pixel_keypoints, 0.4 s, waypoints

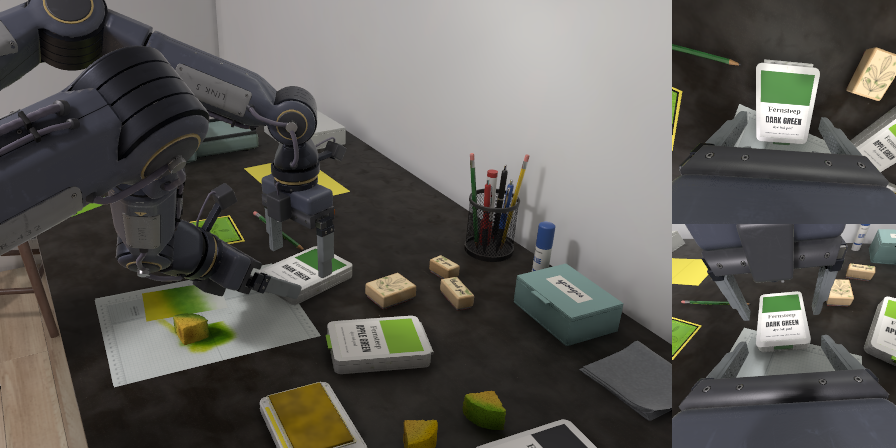R -102 76 1045, 60 26 76, 69 32 -65, 106. L -56 47 1082, 2 88 47, 69 33 -65, 104. Camera 581, 0 -89 -45

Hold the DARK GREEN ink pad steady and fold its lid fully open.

R389548525421552520472597525 L460468515491593515439549514
